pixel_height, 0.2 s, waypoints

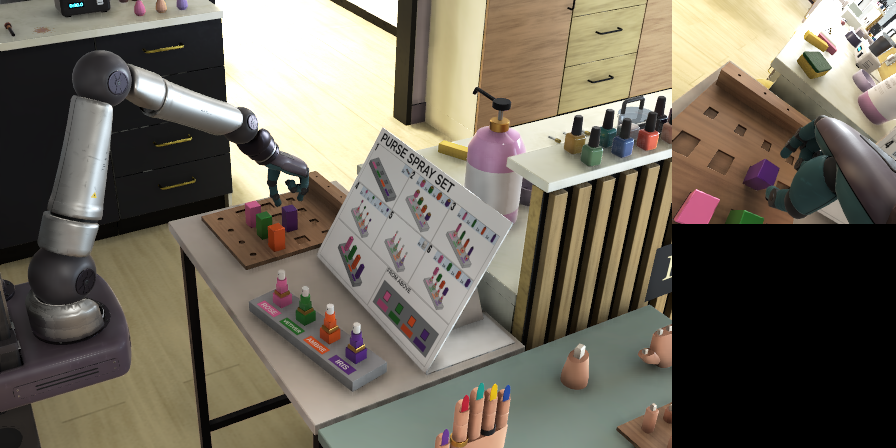R -100 942 1689, 0 100 0, 89 0 45, 24, tips 15 20 125, 15 74 125, 7 43 74, -10 40 66, -21 39 59. Base. Camera 1033, 0 51 86, 100 -1 0

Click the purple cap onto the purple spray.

R288198087500502499499t500500500i500500500m500500500r500500500l500500500 B500500500
